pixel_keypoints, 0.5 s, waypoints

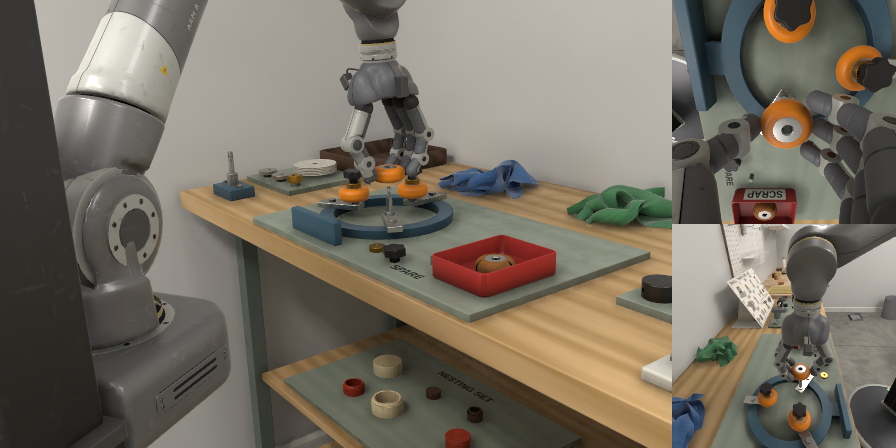R 85 -98 1251, 9 95 30, 84 -24 49, 51, tips 0 -35 176, 30 30 177, 0 39 179, -30 30 177. Base. Camera 390, -6 -96 -28

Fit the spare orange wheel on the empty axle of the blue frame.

R544326505536435508563426501t500506499i500500500m500491499r500500500 B500500500
